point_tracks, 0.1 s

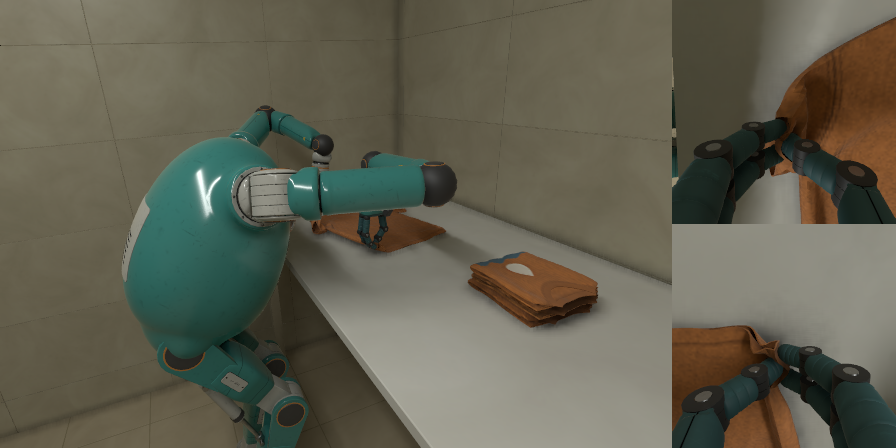R 108 56 1162, 1 95 32, -85 17 -50, 0, tips 0 -9 145, 12 2 147, -12 3 147. L -72 -36 1360, -12 96 24, 84 -3 53, 0, tips 0 5 146, 12 -6 148, -12 -5 147. Base. Camera 490, -5 -94 -34
0: (372.4, 202.9, 1.124)
1: (374.2, 241.3, 1.167)
2: (368.8, 242.7, 1.157)
3: (0.000, -0.009, 0.145)
4: (0.012, 0.002, 0.147)
5: (-0.012, 0.003, 0.147)
10: (318.1, 178.3, 1.331)
11: (316.7, 212.6, 1.365)
12: (311.6, 212.7, 1.355)
13: (0.000, 0.005, 0.146)
14: (0.012, -0.006, 0.148)
15: (-0.012, -0.005, 0.147)
base: (0.000, 0.000, 0.000)

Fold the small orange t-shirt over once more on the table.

0: (374.3, 201.1, 1.127)
1: (375.5, 239.8, 1.168)
2: (370.1, 240.9, 1.158)
3: (0.000, 0.016, 0.131)
4: (0.012, -0.017, 0.136)
5: (-0.012, -0.018, 0.136)
10: (321.6, 174.6, 1.333)
11: (320.0, 208.9, 1.367)
12: (315.0, 208.9, 1.356)
13: (0.000, -0.021, 0.130)
14: (0.012, 0.016, 0.135)
15: (-0.012, 0.016, 0.136)
